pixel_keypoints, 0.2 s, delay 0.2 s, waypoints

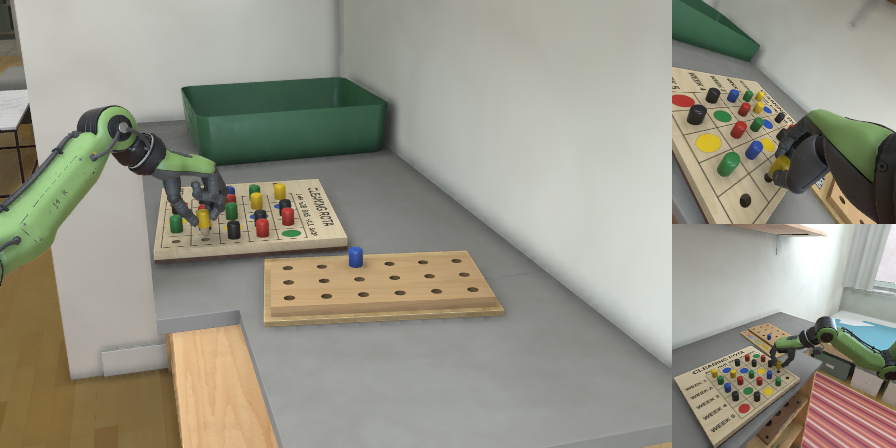R -219 -16 1277, 20 86 46, 79 -42 44, 15, tips 15 31 124, 24 61 125, 6 61 125, -11 43 56. Base. Camera 1299, -1 -94 -35

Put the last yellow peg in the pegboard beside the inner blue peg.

R346394504361497505373489500t501510497i499495499m500496498r500500500 B500500500
